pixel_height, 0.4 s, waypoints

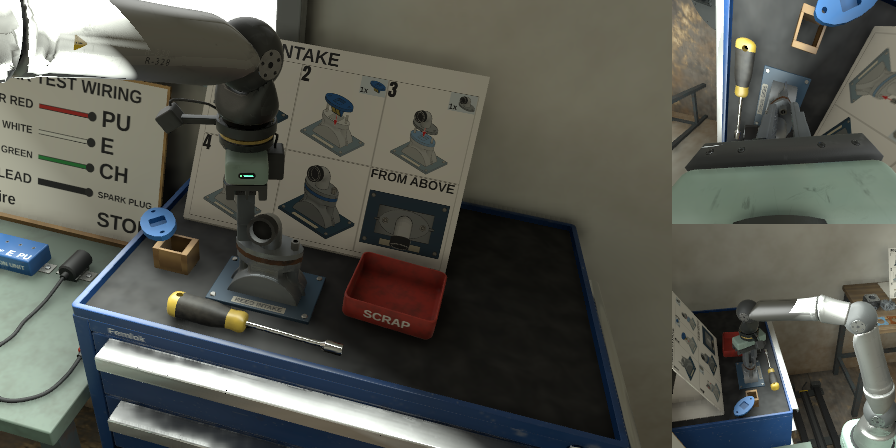R -73 421 589, 0 100 0, -14 0 99, 19. Camera 522, 6 57 82, 99 -11 0

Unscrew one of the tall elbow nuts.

R244223103500510500505
